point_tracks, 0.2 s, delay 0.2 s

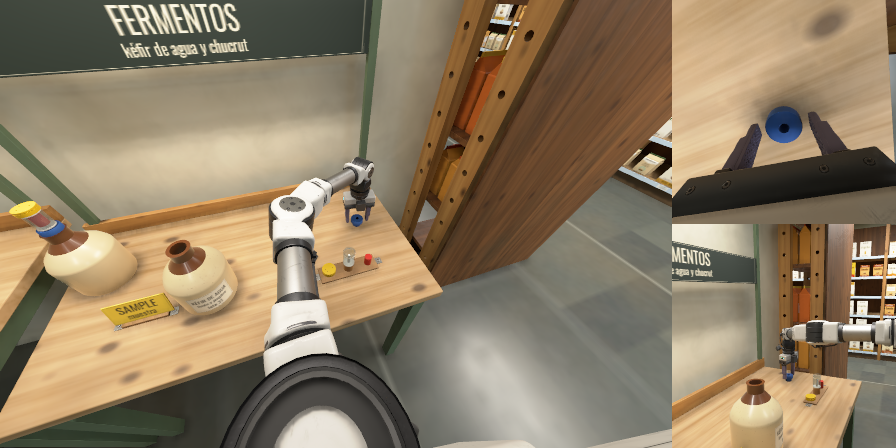R 83 -23 906, 0 69 72, 99 -10 10, 66. Base. Camera 669, 0 -70 -72
0: (358.3, 193.1, 0.820)
1: (345.3, 218.2, 0.902)
2: (366.7, 216.0, 0.911)
base: (0.000, 0.000, 0.000)

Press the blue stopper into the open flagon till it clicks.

0: (358.2, 193.1, 0.820)
1: (349.1, 217.7, 0.904)
2: (362.8, 216.4, 0.909)
